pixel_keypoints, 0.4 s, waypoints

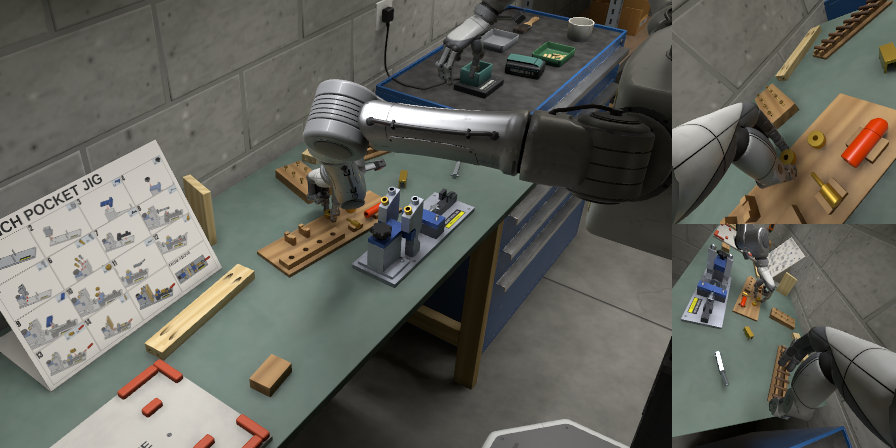R 318 -378 1785, 0 81 59, -93 22 -29, 51, tips 13 17 134, 25 85 136, 7 85 135, -11 44 71. L -15 -30 1615, 1 81 59, 45 52 -73, 11, tips 15 -30 135, 16 -68 136, 7 -47 80, -11 -44 71. Base. Camera 1806, 0 -81 -59

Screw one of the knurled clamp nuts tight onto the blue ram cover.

R627211500634275499611282501t500499500i500500500m500500500r500500500 L492406495495475498491469493t502478493i503520493m500500494r500500495 B500500500
